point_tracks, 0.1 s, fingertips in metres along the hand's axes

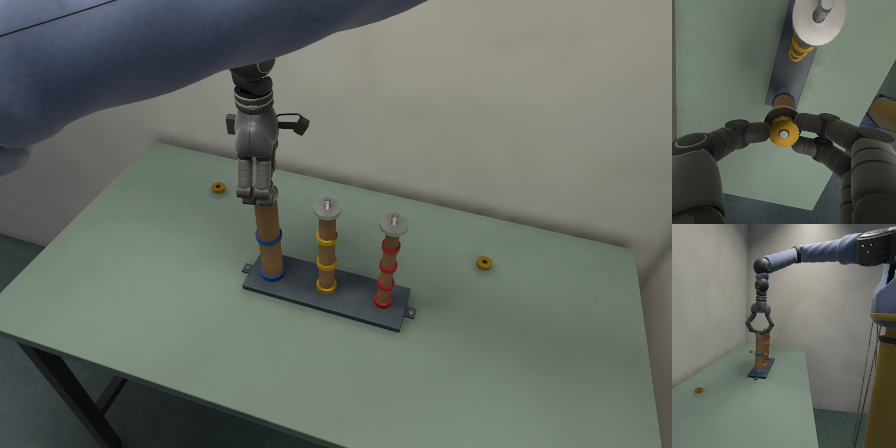R -132 -64 912, -2 70 71, -9 70 -70, 24, tips 0 -27 159, 15 21 160, -15 20 160. Base. Camera 859, 2 -71 -71
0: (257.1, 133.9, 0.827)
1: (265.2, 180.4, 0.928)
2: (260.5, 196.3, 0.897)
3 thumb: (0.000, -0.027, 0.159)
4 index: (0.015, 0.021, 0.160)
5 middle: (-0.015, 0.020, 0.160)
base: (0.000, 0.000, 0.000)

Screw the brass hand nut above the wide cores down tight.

0: (257.2, 134.0, 0.828)
1: (267.7, 183.9, 0.922)
2: (258.2, 192.9, 0.904)
3 thumb: (0.000, -0.020, 0.156)
4 index: (0.015, 0.014, 0.158)
5 middle: (-0.015, 0.013, 0.157)
